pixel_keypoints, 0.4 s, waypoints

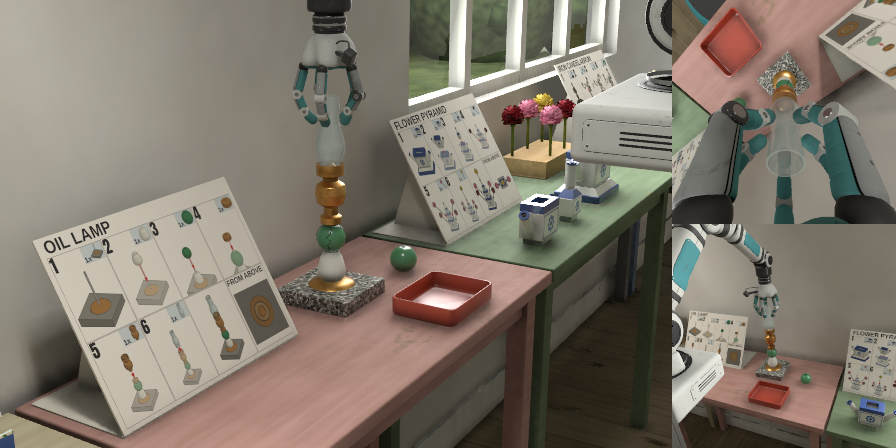R -10 -195 1780, 1 96 29, -83 -15 54, 45, tips 0 -30 146, 30 -9 146, 18 25 146, -18 25 146, -29 -9 146. Camera 687, -1 -96 -29

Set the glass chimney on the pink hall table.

R493238500506339502481335498t500506500i494502500m496495500r504495500l506502500
